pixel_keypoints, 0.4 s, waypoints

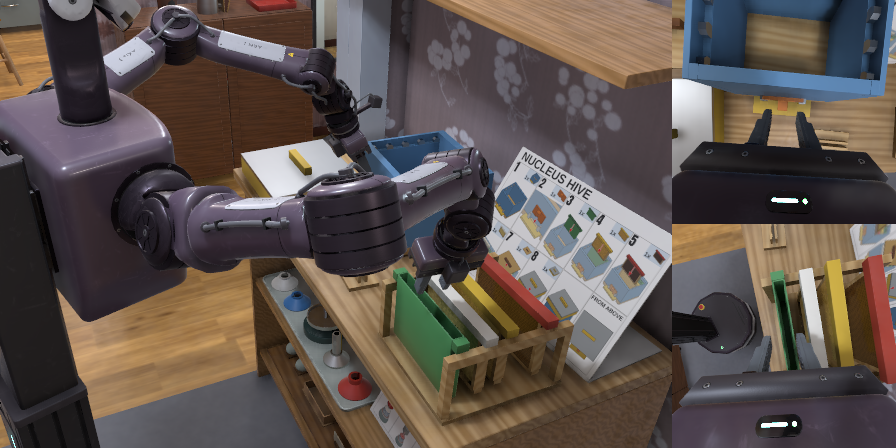R 162 100 1141, -14 57 81, 95 -15 27, 34. L 67 -120 1559, 37 71 60, 34 50 -80, 34. Base. Camera 900, 1 -85 -53

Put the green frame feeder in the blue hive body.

R621540502585600501612590504 L509359500532429500524413500 B500500500
